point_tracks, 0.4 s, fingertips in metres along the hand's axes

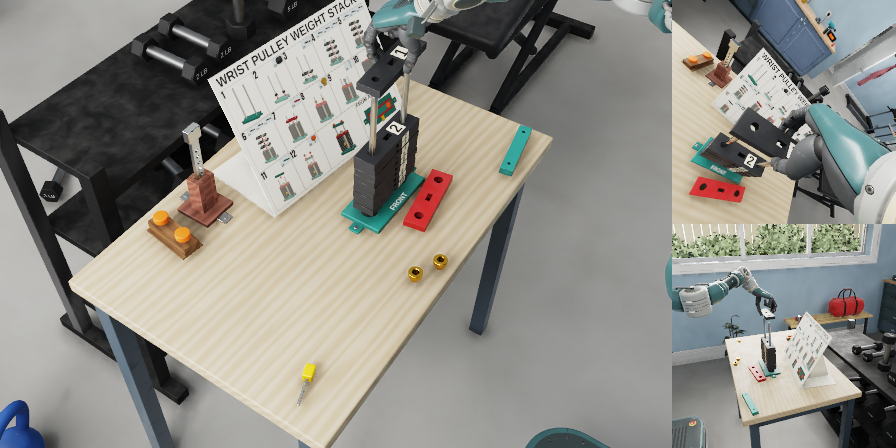R 97 -276 1279, 4 58 81, -83 -43 35, 40, tips 14 21 124, 24 76 125, 6 76 125, -10 43 56, -22 42 51. Base. Camera 1108, 0 -67 -75
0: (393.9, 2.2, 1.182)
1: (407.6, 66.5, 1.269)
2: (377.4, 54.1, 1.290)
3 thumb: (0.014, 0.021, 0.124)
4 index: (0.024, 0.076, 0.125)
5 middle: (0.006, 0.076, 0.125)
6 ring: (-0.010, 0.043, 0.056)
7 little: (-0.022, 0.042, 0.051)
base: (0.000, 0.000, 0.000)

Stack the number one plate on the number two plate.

0: (394.5, 9.3, 1.194)
1: (403.3, 72.4, 1.281)
2: (381.1, 62.8, 1.298)
3 thumb: (0.017, 0.055, 0.112)
4 index: (0.022, 0.058, 0.121)
5 middle: (0.005, 0.060, 0.120)
6 ring: (-0.011, 0.043, 0.055)
7 little: (-0.021, 0.042, 0.051)
